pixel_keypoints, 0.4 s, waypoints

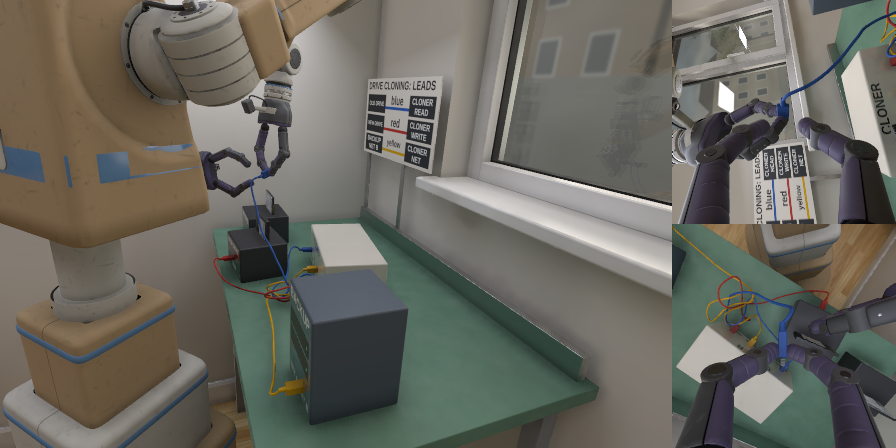R -150 -123 846, -16 97 20, -75 -25 62, 4, tips 0 -12 144, 0 9 144. L -203 -114 859, 93 11 -36, 7 89 44, 27, tips 0 22 146, 0 -22 146. Base. Camera 446, 4 -94 -33

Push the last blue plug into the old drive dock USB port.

R439334499435417502430415497t500509496i500488494 L368419500412438500408408500t500500500i500500500 B513498596
